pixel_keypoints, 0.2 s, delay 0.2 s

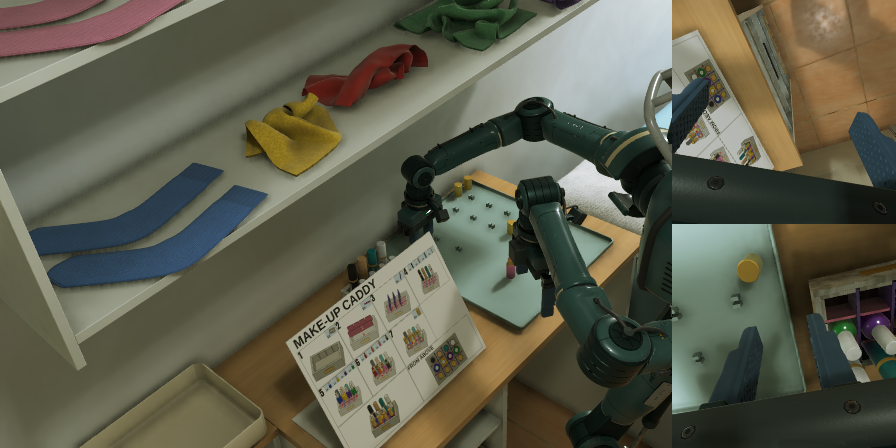R 206 47 1951, 11 79 61, -69 50 -52, 36. L 361 117 1480, 12 79 61, 19 58 -79, 110. Base. Camera 1362, -12 -79 -61

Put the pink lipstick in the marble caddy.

R625460500633511500618529500 L698518500710630500683561500 B500500500
